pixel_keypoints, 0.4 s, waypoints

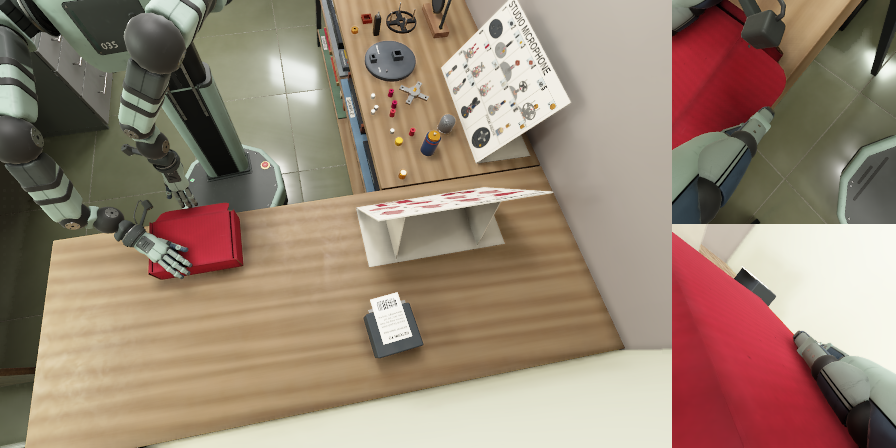R -443 94 954, 43 43 79, 70 40 -59, 26, tips 47 87 63, 23 122 79, 4 129 83, -15 121 81. L -457 -138 987, -13 -25 96, -14 -95 -27, 24, tips 47 -87 63, 22 -121 81, 5 -126 88, -15 -122 82. Base. Camera 1754, 2 -36 -93

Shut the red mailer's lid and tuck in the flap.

R307525495342540497348550505t500500499i499496504m500499502r500499502 L334445516347427515350444512t500500500i500499499m500501501r499500500 B500500500
